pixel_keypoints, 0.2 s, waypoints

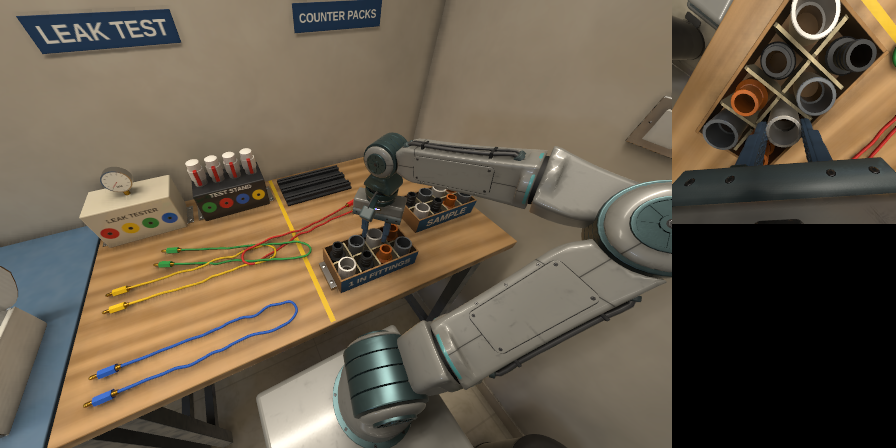R 99 26 643, 1 70 71, -94 -25 25, 39. Base. Head -26 46. Camera 548, 0 -70 -72

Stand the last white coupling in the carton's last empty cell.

R543461505551521502523510507 B500500500 E500500
